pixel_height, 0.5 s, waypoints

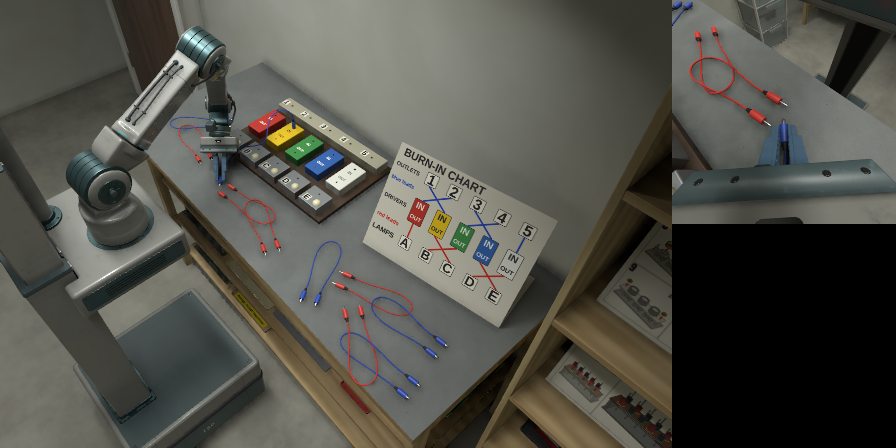R -361 1147 1194, 0 70 -71, -100 0 -1, 10. Base. Camera 1164, -1 75 66, 100 1 0

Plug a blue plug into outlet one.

R236139098550537492490 B500500500
